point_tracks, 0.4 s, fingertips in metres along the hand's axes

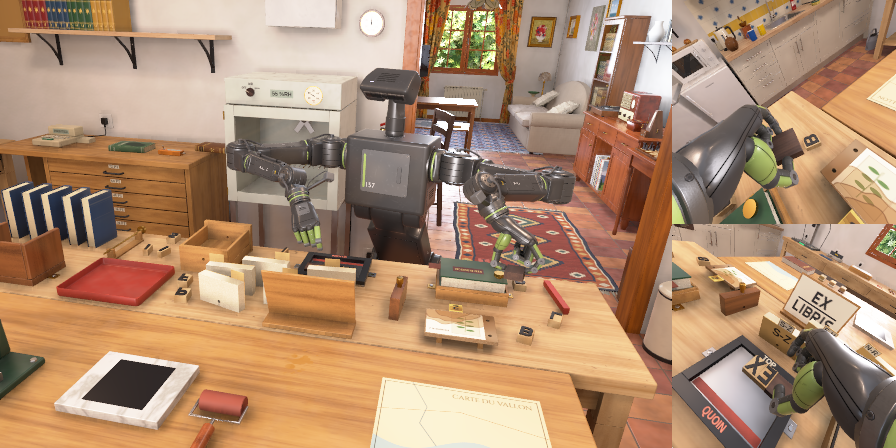R -44 69 1387, 28 91 29, 11 27 -96, 31, tips 16 15 107, 16 78 107, 6 44 72, -10 41 63, -22 39 56. L 418 117 1157, -9 99 6, -88 -11 46, 24, tips 17 -20 106, 17 -73 107, 6 -45 63, -10 -42 56, -22 -42 51. Base. Camera 643, 3 -93 -36
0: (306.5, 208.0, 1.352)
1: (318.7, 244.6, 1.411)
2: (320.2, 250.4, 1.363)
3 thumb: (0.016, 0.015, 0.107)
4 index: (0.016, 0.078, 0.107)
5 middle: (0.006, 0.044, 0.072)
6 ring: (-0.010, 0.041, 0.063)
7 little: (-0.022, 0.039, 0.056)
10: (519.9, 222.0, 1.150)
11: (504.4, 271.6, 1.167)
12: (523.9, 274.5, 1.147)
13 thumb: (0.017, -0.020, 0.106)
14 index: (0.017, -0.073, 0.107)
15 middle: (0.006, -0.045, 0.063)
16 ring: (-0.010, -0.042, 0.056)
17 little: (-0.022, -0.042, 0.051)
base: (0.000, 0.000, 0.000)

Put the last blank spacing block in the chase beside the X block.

0: (290.1, 200.4, 1.344)
1: (300.2, 236.2, 1.413)
2: (307.8, 240.8, 1.369)
4 index: (0.017, 0.077, 0.107)
5 middle: (0.006, 0.044, 0.073)
6 ring: (-0.010, 0.041, 0.066)
7 little: (-0.021, 0.039, 0.059)
10: (476.0, 214.2, 1.196)
11: (460.0, 260.8, 1.217)
12: (469.9, 263.8, 1.196)
13 thumb: (0.017, -0.026, 0.105)
14 index: (0.018, -0.066, 0.105)
